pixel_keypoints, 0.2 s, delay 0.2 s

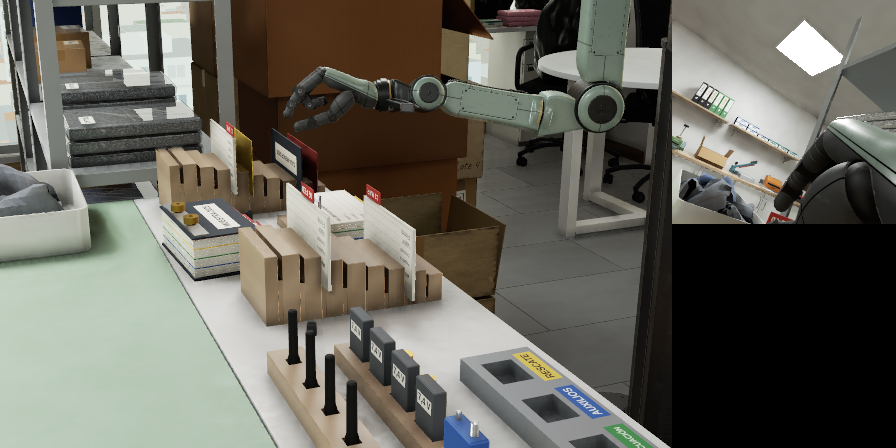R -76 -206 1846, -78 62 1, -61 -77 -16, 3, tips 20 40 149, 21 72 150, 8 53 87, -13 48 79. Base. Camera 583, -1 -95 -31

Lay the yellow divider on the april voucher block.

R468246516437324523430317523t500500500i500500500m499500502r500500500 B500500500
